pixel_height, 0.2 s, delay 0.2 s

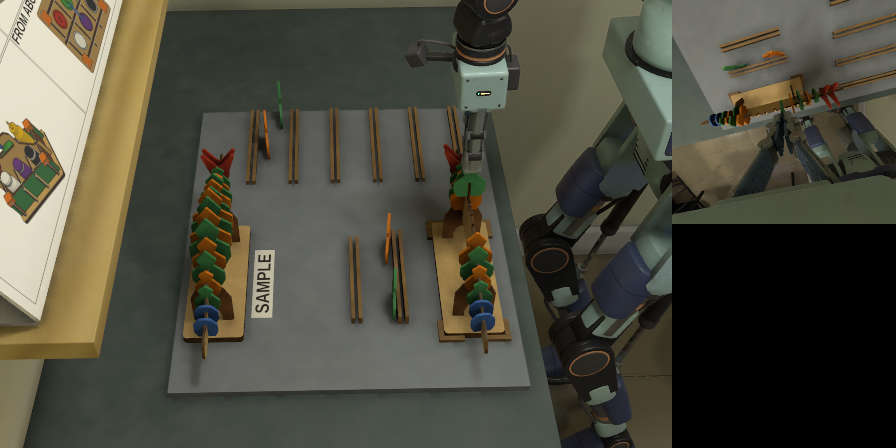R 184 881 979, 4 100 0, -2 0 100, 3. Base. Camera 1097, -1 72 70, 100 1 0

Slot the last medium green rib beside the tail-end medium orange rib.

R472160211501500501497
